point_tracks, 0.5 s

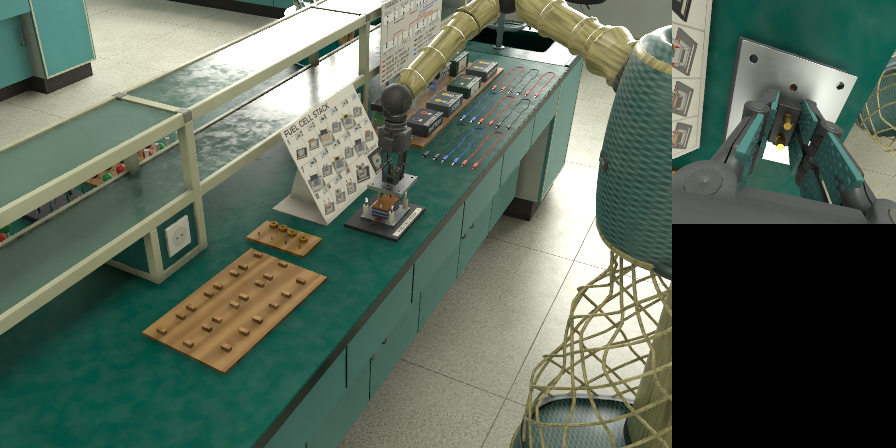R 164 -143 2053, 0 85 53, 87 26 -42, 22. Base. Camera 1934, 0 -85 -53
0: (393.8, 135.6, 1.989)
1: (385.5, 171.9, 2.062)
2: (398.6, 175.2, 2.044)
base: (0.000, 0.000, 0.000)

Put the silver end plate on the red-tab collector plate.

0: (387.6, 143.8, 1.964)
1: (382.8, 181.1, 2.032)
2: (389.3, 182.8, 2.024)
